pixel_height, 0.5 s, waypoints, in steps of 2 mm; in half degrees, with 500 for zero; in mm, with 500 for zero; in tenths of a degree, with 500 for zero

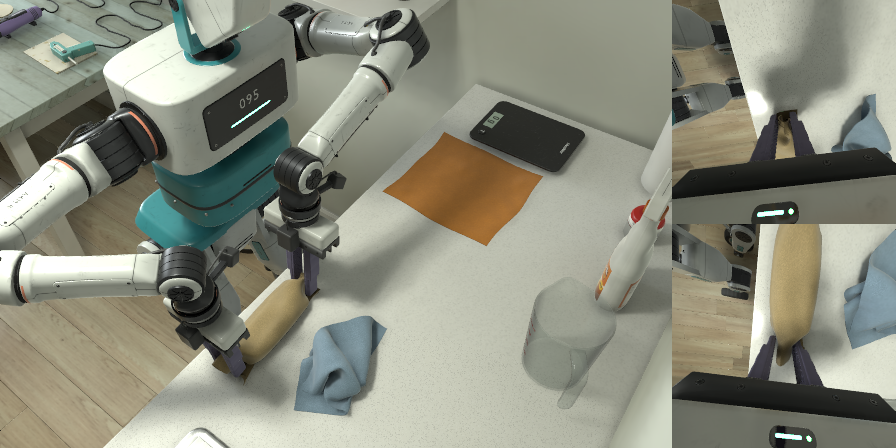R -204 909 526, 8 100 5, 79 -3 -61, 31. L -83 907 685, -3 100 -10, 80 -4 -60, 22. Base. Camera 1837, -2 74 68, 100 3 0

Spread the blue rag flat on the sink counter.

R231343498500500500514 L311261499500500500523 B500500500
